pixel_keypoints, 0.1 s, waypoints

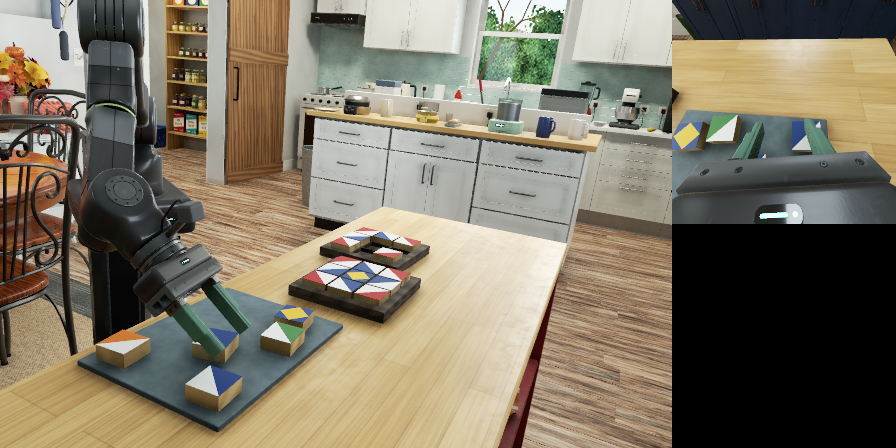R -142 144 686, 65 76 -2, -32 25 -91, 58. Base. Camera 422, 8 -96 -28

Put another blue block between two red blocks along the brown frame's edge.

R318575460395667452354711444 B499500500
